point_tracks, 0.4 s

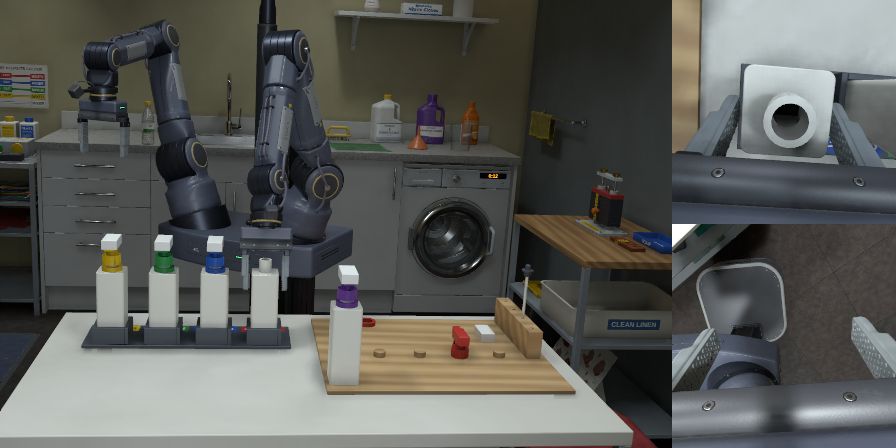R -566 -181 1958, -5 97 22, -91 -13 39, 110. L -151 129 1704, -1 99 -13, -99 -3 -11, 71. Base. Camera 635, 5 -97 -22
0: (102.1, 99.3, 1.931)
1: (124.7, 151.5, 1.933)
2: (81.9, 146.5, 1.983)
10: (265.2, 227.7, 1.720)
11: (242.4, 283.4, 1.699)
12: (285.3, 284.2, 1.709)
base: (0.000, 0.000, 0.000)

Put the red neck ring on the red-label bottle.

0: (102.3, 99.2, 1.932)
1: (124.9, 151.3, 1.934)
2: (82.2, 146.3, 1.984)
10: (270.2, 200.9, 1.736)
11: (250.9, 255.9, 1.715)
12: (286.8, 256.7, 1.724)
